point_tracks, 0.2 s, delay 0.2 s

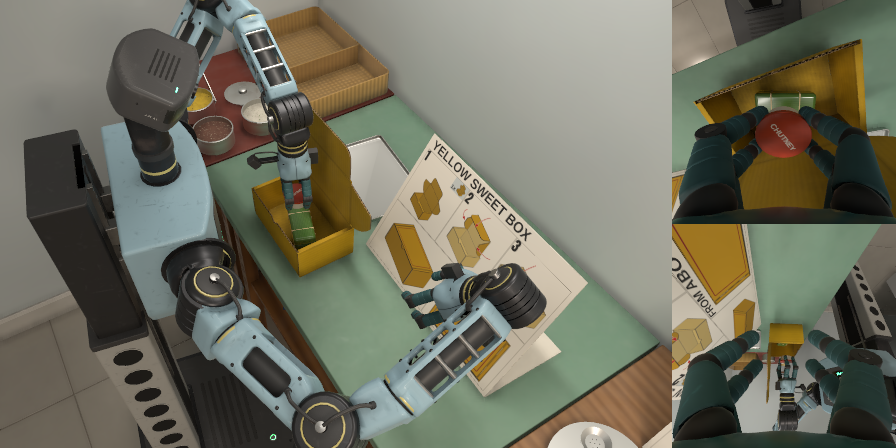R 155 121 1021, -38 11 92, -81 45 -39, 50, tips 19 -33 131, 19 33 131, -19 33 131, -19 -33 131. L -85 -61 1289, 0 65 76, -19 -74 64, 30, tips 19 23 130, 19 -24 130, -19 -26 131, -19 25 131. Base. Camera 1065, 0 -65 -76
0: (468.4, 294.7, 0.911)
1: (442.1, 284.4, 1.035)
2: (411.2, 304.8, 1.008)
3: (0.019, -0.033, 0.131)
4: (0.019, 0.033, 0.131)
5: (-0.019, 0.033, 0.131)
6: (-0.019, -0.033, 0.131)
10: (292.2, 152.8, 1.198)
11: (293.2, 186.2, 1.305)
12: (296.7, 203.1, 1.273)
13: (0.019, 0.023, 0.130)
14: (0.019, -0.024, 0.130)
15: (-0.019, -0.026, 0.131)
16: (-0.019, 0.025, 0.131)
base: (0.000, 0.000, 0.000)

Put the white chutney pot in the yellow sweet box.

0: (468.2, 294.5, 0.911)
1: (442.1, 284.2, 1.035)
2: (411.0, 304.7, 1.008)
3: (0.019, -0.033, 0.130)
10: (296.3, 166.5, 1.233)
11: (298.0, 200.7, 1.335)
12: (300.5, 212.4, 1.312)
13: (0.019, 0.012, 0.127)
14: (0.019, -0.005, 0.125)
15: (-0.019, -0.005, 0.124)
16: (-0.019, 0.005, 0.124)
